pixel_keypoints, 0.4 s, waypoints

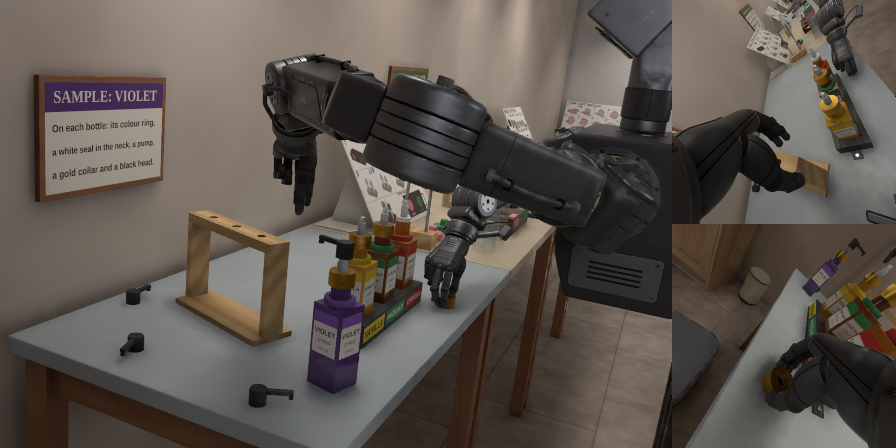R 212 142 1316, -9 97 24, -58 14 -80, 30, tips 13 17 105, 20 59 105, 5 60 105, -9 34 54, -18 33 49. L -52 -32 1015, -9 97 24, -2 24 -97, 46, tips 13 -10 105, 20 -69 106, 5 -69 106, -8 -34 56, -18 -33 50. Base. Camera 1249, 9 -97 -24

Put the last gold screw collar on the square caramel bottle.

R619496495614583490606589500t501519495i499490498m500490497r500500497l500500497 L471345500463474498466460502t500501500m500500500r500500500l500500500 B500500500
